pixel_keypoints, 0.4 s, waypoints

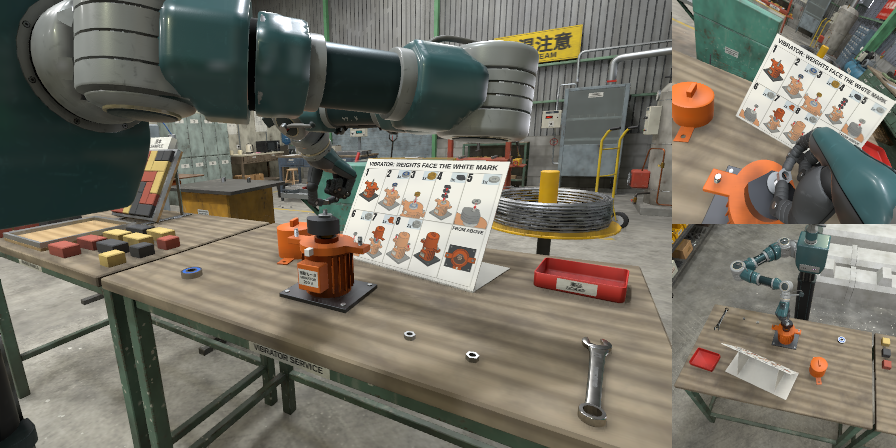R -22 -35 787, -11 92 37, 69 -20 69, 4, tips 18 33 106, 18 59 108, 7 45 63, -10 42 56, -22 42 51. Base. Camera 1190, -4 -97 -23

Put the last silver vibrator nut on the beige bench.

R500384491491471494497469488t500508496i502490495m500499500r500500500l501499501 B500500500
